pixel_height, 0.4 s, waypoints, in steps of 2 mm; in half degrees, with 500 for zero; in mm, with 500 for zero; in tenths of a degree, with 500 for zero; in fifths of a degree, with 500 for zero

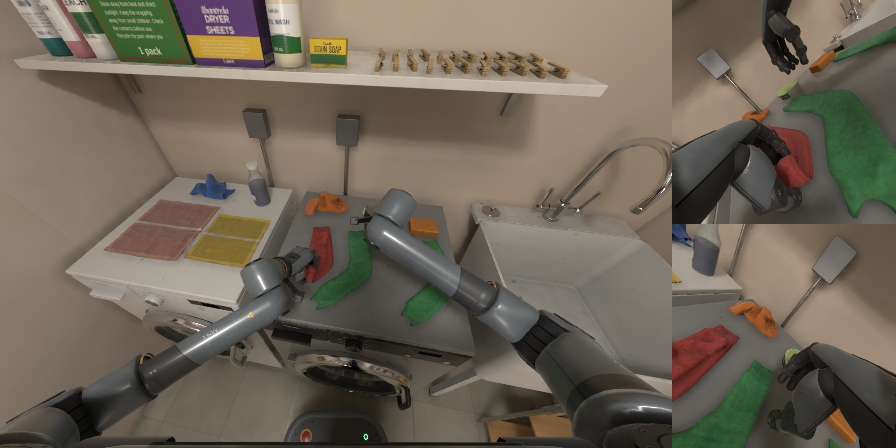R 109 518 469, -1 100 0, -2 0 100, 37, tips 16 20 123, 26 74 125, 6 74 125, -15 74 121. L -87 604 382, 10 98 18, -44 21 -87, 43, tips 17 -18 124, 26 -77 125, 6 -78 125, -15 -75 121. Base. Head 0 46. Camera 1477, 0 72 70, 100 0 0

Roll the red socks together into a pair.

R370231479t500500500i500499500m500499500r500500500 L308270435503500499458t502471493i499517497m500511498r500507500 B500500500
